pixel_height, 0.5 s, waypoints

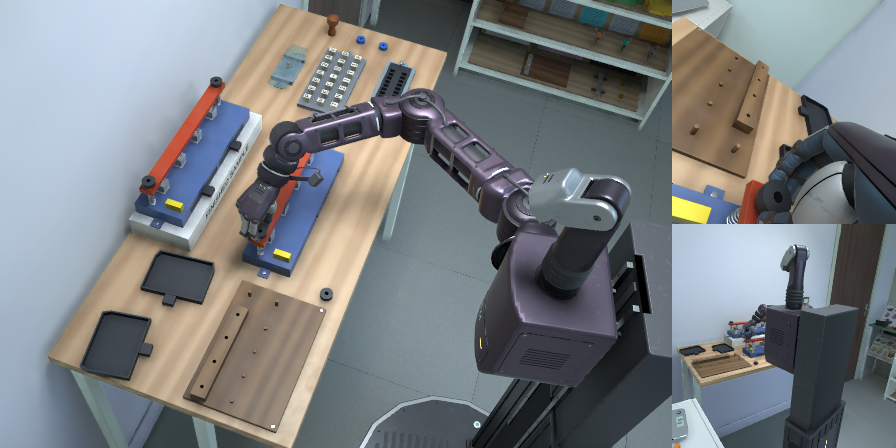R -57 1182 841, 0 100 -2, -62 -2 -79, 19, tips 12 23 104, 20 56 105, 5 55 105, -9 35 48, -18 34 43. Base. Camera 1284, 7 80 59, 100 -8 0

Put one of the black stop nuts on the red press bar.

R259230102500500500510t500494500i500506500m500506500r500499500l500500500
